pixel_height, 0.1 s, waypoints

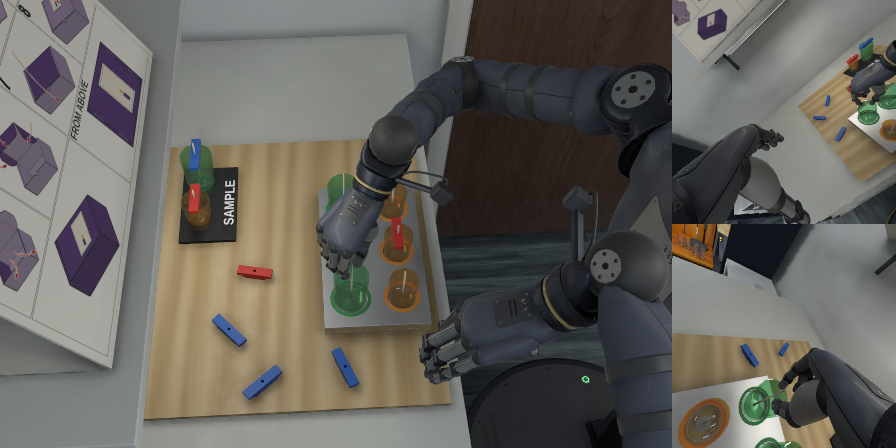R 20 1011 641, -3 100 -4, -64 -5 -77, 6, tips 15 31 125, 16 62 126, 7 44 74, -10 40 66, -22 39 59. L 163 796 392, 0 100 0, 100 0 1, 96, tips 15 12 123, 21 -106 124, 4 -106 125, -13 -107 122, -28 -104 102. Camera 1140, 0 81 58, 100 0 0

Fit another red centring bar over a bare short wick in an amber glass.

R350264134500500500501t500500500i500500500m500500500r500500500l500500500 L480348344
